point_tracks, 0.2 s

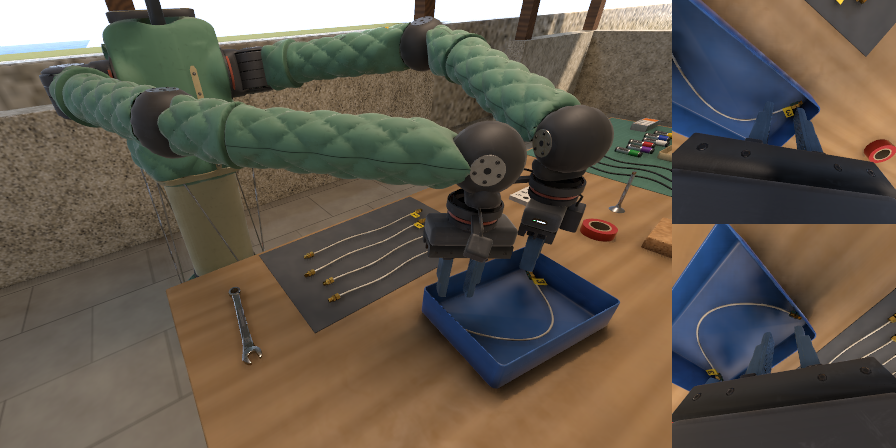R 185 98 505, 2 85 52, -100 -1 5, 30. L 334 56 558, 8 82 57, 62 -49 61, 30. Camera 1232, -5 -84 -54
0: (469.7, 219.8, 0.443)
1: (470.9, 286.5, 0.504)
2: (438.1, 285.9, 0.507)
10: (550.4, 195.2, 0.490)
11: (533.5, 248.0, 0.573)
12: (525.9, 264.0, 0.543)

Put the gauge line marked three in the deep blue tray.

0: (476.8, 183.4, 0.416)
1: (477.0, 258.9, 0.477)
2: (442.3, 258.3, 0.479)
10: (562.3, 162.0, 0.461)
11: (542.4, 222.7, 0.545)
12: (535.2, 238.2, 0.514)
